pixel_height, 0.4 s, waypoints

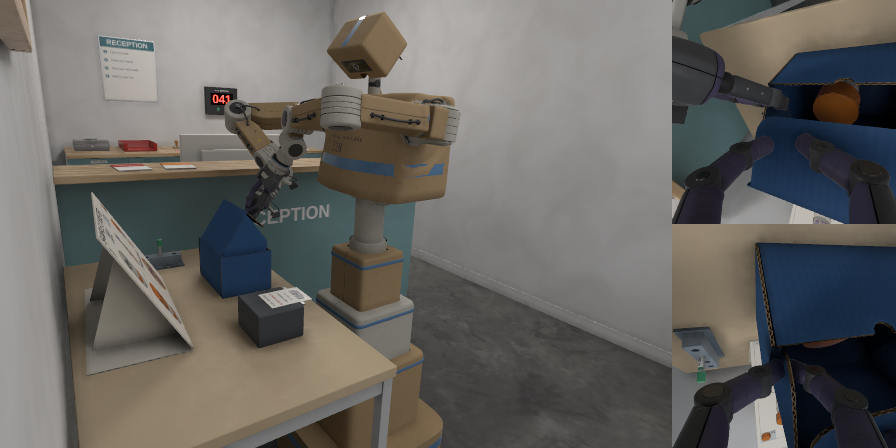R -285 363 1232, -48 64 -60, 64 -21 -73, 0, tips 0 -6 145, 0 7 147. L -241 286 1193, -54 82 20, 32 42 -85, 18, tips 0 18 147, 0 -16 146. Base. Camera 494, 1 26 96, 100 -4 0

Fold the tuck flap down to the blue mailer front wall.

R237228130500500500500t500501499i500498499 L249206209500500499501t500500501i500500500 B500500500
